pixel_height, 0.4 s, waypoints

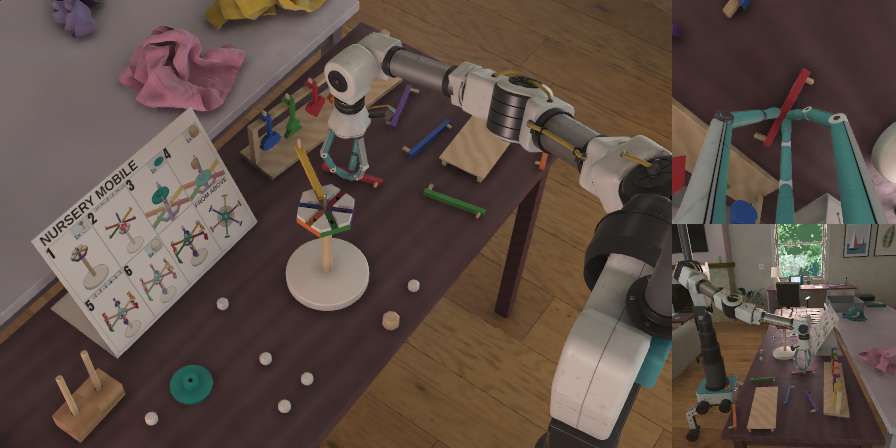R 16 1560 1338, 0 100 -1, -41 -1 -91, 4, tips 0 -12 198, 5 6 197, -3 6 197. Base. Camera 1574, -1 79 61, 100 1 0

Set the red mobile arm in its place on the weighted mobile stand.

R348170020500500500546t500538482i471471480m526468479 B500500500
